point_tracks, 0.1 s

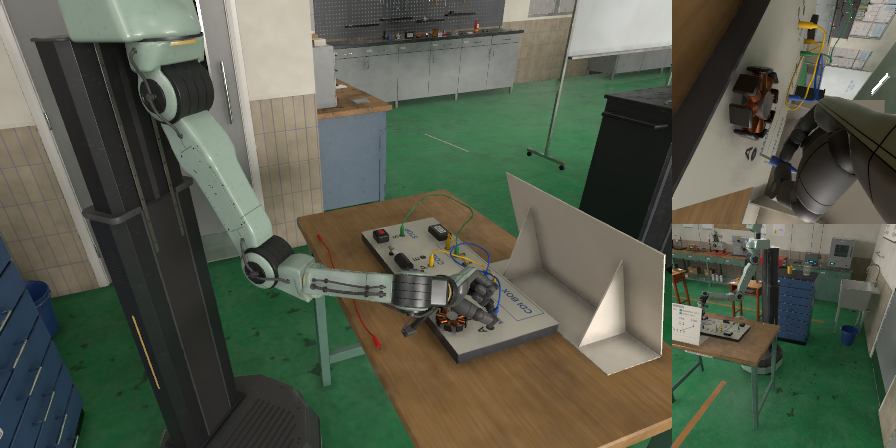R 354 196 917, 86 51 9, 19 -48 86, 0, tips 23 43 129, 25 66 132, 8 54 76, -14 52 68. Base. Camera 700, -5 -88 -48
0: (450.4, 285.0, 0.906)
1: (496.4, 315.0, 0.908)
2: (495.1, 309.0, 0.925)
3: (0.023, 0.043, 0.129)
4: (0.025, 0.066, 0.132)
5: (0.008, 0.054, 0.076)
6: (-0.014, 0.052, 0.068)
base: (0.000, 0.000, 0.000)

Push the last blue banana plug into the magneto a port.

0: (451.3, 285.9, 0.909)
1: (497.1, 316.0, 0.911)
2: (495.8, 310.0, 0.928)
3: (0.026, 0.062, 0.118)
4: (0.029, 0.047, 0.118)
